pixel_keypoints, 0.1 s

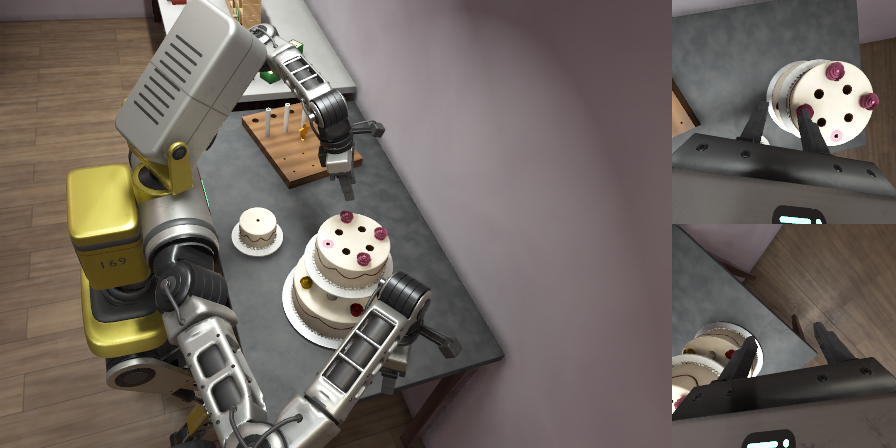R 100 249 866, 0 68 73, -25 71 -66, 80. L 31 -82 1094, 21 67 71, -7 74 -67, 42. Base. Camera 1062, 14 -65 -74

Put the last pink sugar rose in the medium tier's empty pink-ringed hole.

R562655500 L502364540512439537512410539 B500500500
